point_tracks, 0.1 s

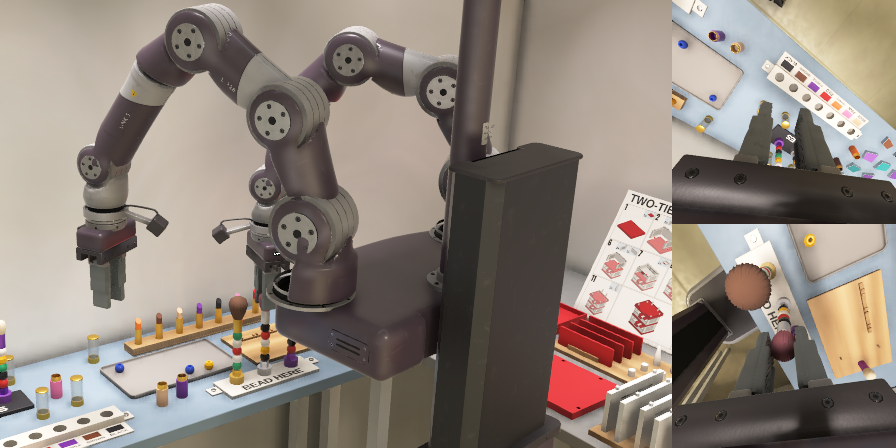R -128 138 1856, -6 94 32, -42 -32 85, 25. L -365 116 1630, -4 94 33, -40 28 -87, 26. Base. Camera 902, 5 -94 -33
0: (267.4, 236.9, 1.817)
1: (269.6, 303.1, 1.837)
2: (260.7, 293.9, 1.875)
10: (105.5, 224.5, 1.591)
11: (99.1, 299.9, 1.610)
12: (116.4, 290.0, 1.650)
base: (0.000, 0.000, 0.000)

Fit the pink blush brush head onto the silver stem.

0: (267.3, 237.1, 1.818)
1: (269.9, 302.5, 1.841)
2: (260.3, 294.7, 1.872)
10: (105.6, 224.5, 1.591)
11: (99.2, 299.9, 1.610)
12: (116.5, 290.0, 1.650)
